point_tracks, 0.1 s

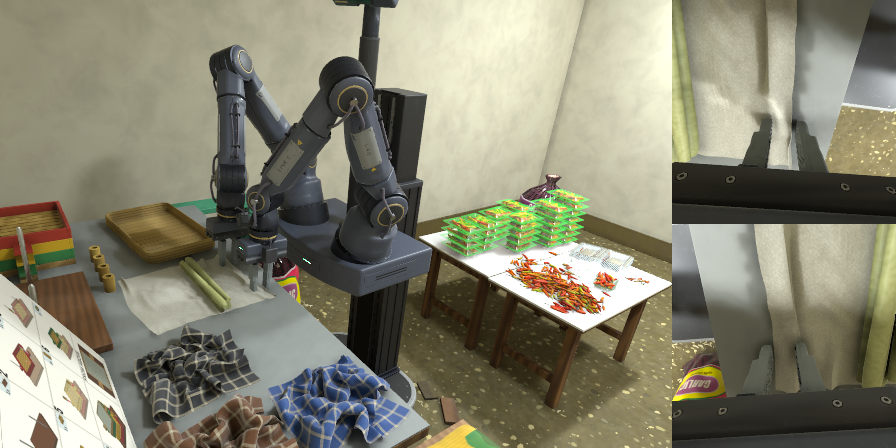R -285 95 1249, -12 93 36, -78 14 -61, 23. L -185 146 1148, -11 93 36, 78 -14 61, 24. Base. Camera 1390, 7 -92 -39
0: (229.0, 216.8, 1.206)
1: (234.8, 257.5, 1.262)
2: (219.8, 260.6, 1.236)
10: (261.7, 237.9, 1.105)
11: (266.8, 281.0, 1.162)
12: (250.8, 285.0, 1.135)
base: (0.000, 0.000, 0.000)

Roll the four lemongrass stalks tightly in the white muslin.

0: (228.8, 217.8, 1.208)
1: (234.6, 258.5, 1.264)
2: (219.6, 261.5, 1.237)
10: (261.6, 239.0, 1.107)
11: (266.6, 282.0, 1.163)
12: (250.7, 286.0, 1.136)
